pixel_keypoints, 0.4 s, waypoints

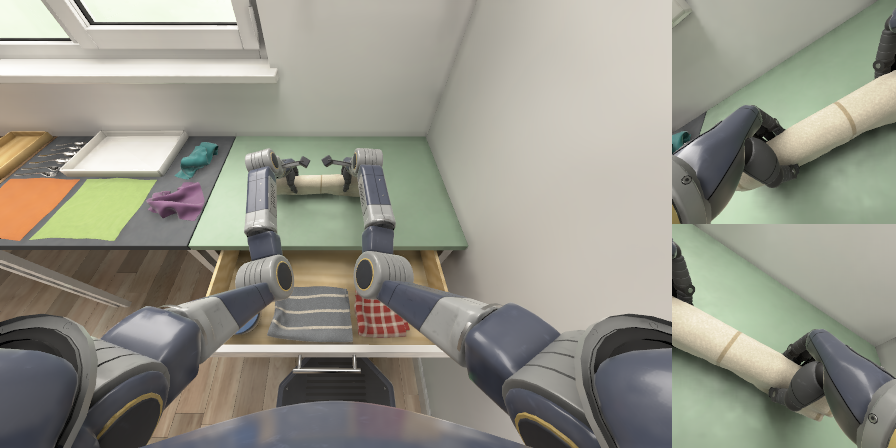R 33 -151 816, -16 53 84, -2 -85 53, 22, tips 15 17 124, 22 58 127, 4 51 126, -13 52 122, -28 66 109. L -146 -147 814, 16 52 84, 2 85 -53, 24, tips 15 -16 124, 20 -59 125, 3 -53 126, -13 -53 122, -28 -81 109. Base. Head 0 54. Camera 1425, 0 -58 -81

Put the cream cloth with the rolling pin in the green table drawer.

R515397460508440472508431462t501525495i497485495m501493496r500498499l500500500 L446398460458441472459433461t502478496i500510496m501509496r501503498l500501500 B500500500
